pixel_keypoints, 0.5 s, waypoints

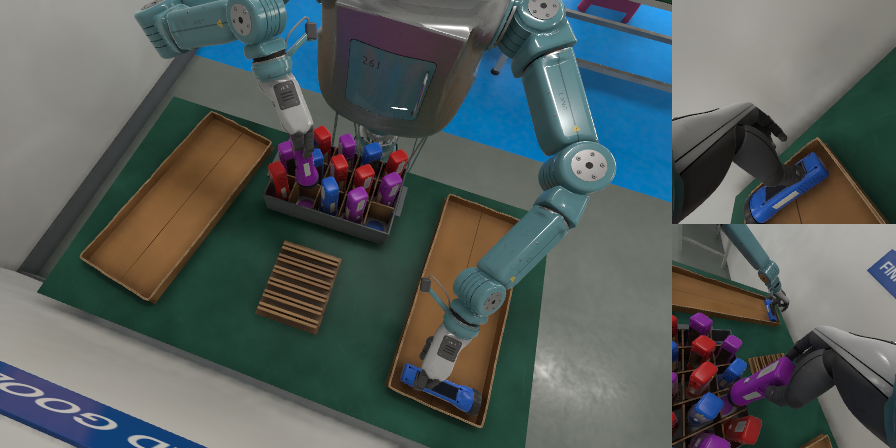R -68 -158 658, -1 36 93, 37 87 -33, 22, tips 16 21 124, 16 72 125, 7 45 63. L 177 305 707, -15 59 79, 37 -71 60, 30, tips 15 -16 124, 15 -78 125, 7 -43 74. Base. Camera 1642, 5 -38 -93

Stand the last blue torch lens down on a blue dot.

R460345584463393566468408575t501515497i501485497m500499500 L604702535584707531579745527t499501500i500501500m500500499 B499500500
